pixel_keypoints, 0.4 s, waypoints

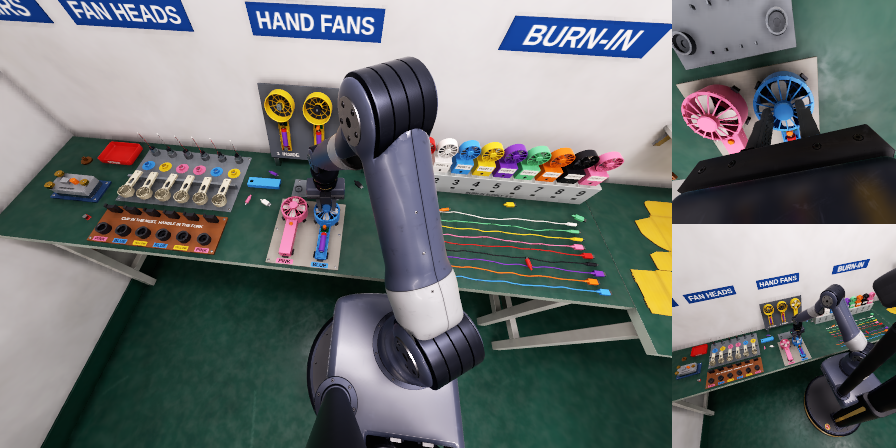R -30 -57 814, 0 49 87, 100 0 0, 34. Base. Camera 743, 0 -49 -87

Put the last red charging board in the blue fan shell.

R488427461481465466498465466 B500500500
